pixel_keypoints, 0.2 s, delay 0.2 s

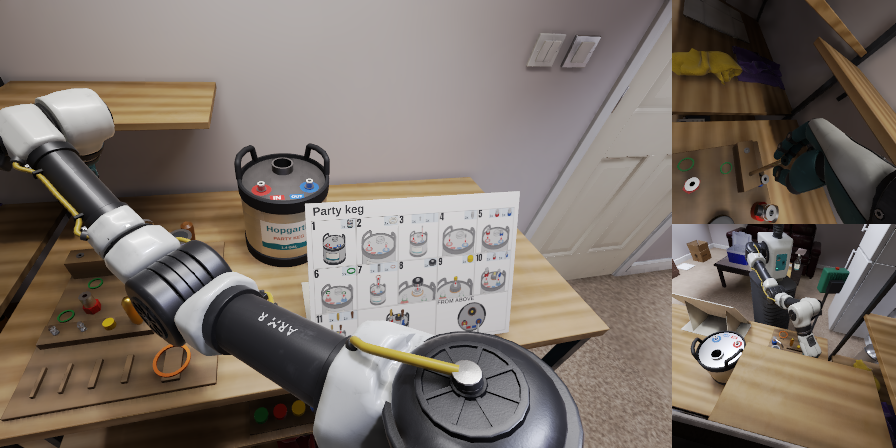R -482 -38 625, -7 75 66, -86 -38 34, 6, tips 15 34 124, 24 56 125, 6 55 125, -10 40 66, -22 39 60. Base. Head -56 38. Camera 609, 7 -75 -65

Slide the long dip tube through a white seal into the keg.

R217384500251472502245466498t500503500i500495500m500496500r500500500l500500500 B500500500
